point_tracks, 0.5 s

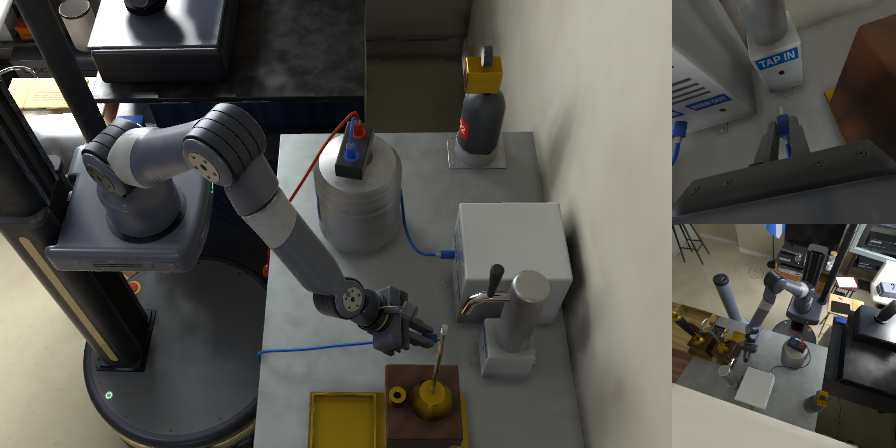R 168 210 1345, 73 39 56, -2 84 -55, 16. Base. Camera 2097, -4 -55 -83
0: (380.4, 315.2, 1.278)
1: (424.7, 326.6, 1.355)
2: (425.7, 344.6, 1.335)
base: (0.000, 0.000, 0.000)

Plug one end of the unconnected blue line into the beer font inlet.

0: (407.3, 321.7, 1.289)
1: (450.5, 336.8, 1.361)
2: (451.1, 346.8, 1.350)
